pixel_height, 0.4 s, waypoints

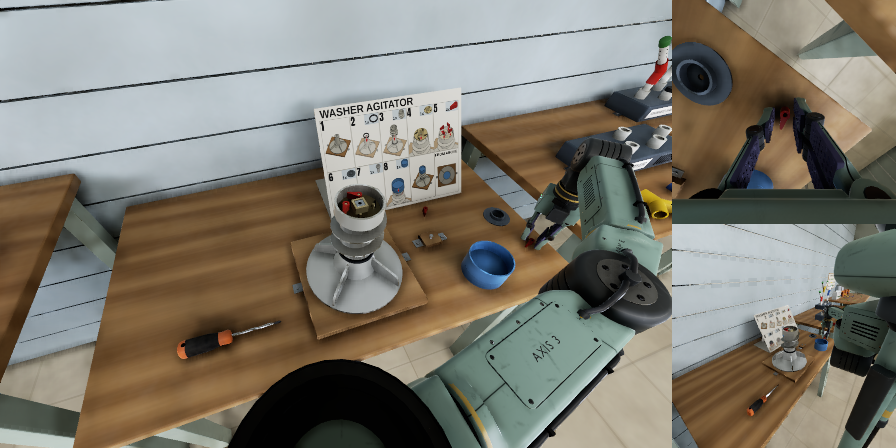R 518 580 466, 0 100 0, 80 0 -60, 24. Base. Head 2 49. Camera 607, 0 75 66, 100 0 0

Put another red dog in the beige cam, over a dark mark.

R533236027500500500484 B500500500
